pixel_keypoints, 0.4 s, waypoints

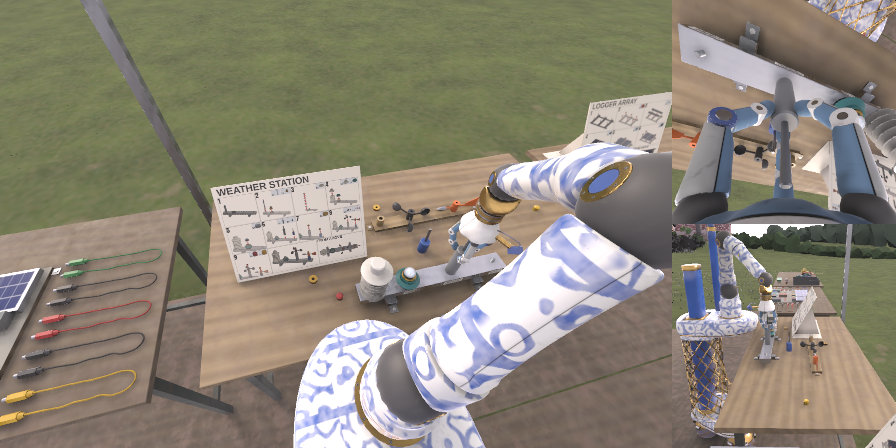R 345 76 724, -1 63 77, -99 7 -7, 25, tips 0 -20 146, 18 11 146, -19 10 146. Base. Head -14 50. Camera 756, 0 -64 -77

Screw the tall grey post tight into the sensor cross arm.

R645499498631546487620536509t500520490i477484485m526487484 B500500500 E501500
